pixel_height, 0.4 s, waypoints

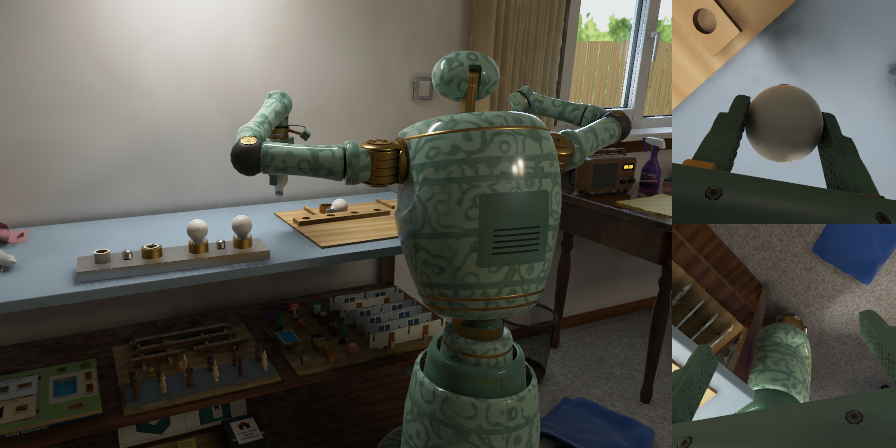R 597 351 1904, -1 100 0, 100 1 -6, 110. L -164 357 1680, 1 100 1, -44 1 -90, 51. Base. Camera 522, 0 28 96, 100 -1 0

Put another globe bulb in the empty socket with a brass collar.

R515164171500500500501 L246184166499451500491 B500500500
